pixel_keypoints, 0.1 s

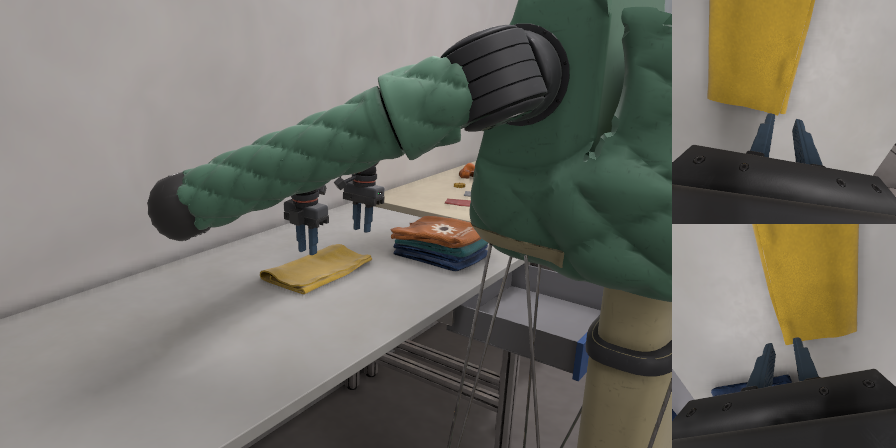R 73 7 1779, -3 96 28, -77 -20 61, 26. L -72 61 1610, 3 94 35, 77 20 -60, 26. Base. Camera 1473, 0 -95 -31

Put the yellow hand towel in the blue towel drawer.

R527441500535508495514500505 L470469501483541496461531506 B500500500
